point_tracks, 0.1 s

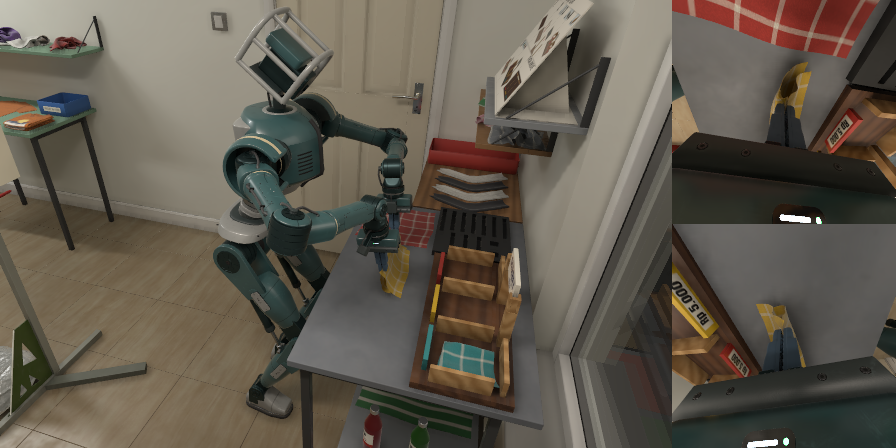R 135 120 1299, 19 78 60, -94 -2 33, 2. L 189 24 1462, 8 94 35, 95 4 -32, 2. Base. Camera 1629, 2 -85 -52
0: (376.3, 232.9, 1.227)
1: (385.7, 265.3, 1.295)
2: (378.3, 264.9, 1.303)
10: (392.5, 194.8, 1.420)
11: (397.1, 230.6, 1.458)
12: (390.4, 230.3, 1.465)
base: (0.000, 0.000, 0.000)

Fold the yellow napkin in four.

0: (368.6, 234.6, 1.238)
1: (380.1, 266.5, 1.304)
2: (373.4, 266.4, 1.311)
10: (385.9, 196.6, 1.430)
11: (392.2, 231.9, 1.467)
12: (386.1, 231.9, 1.474)
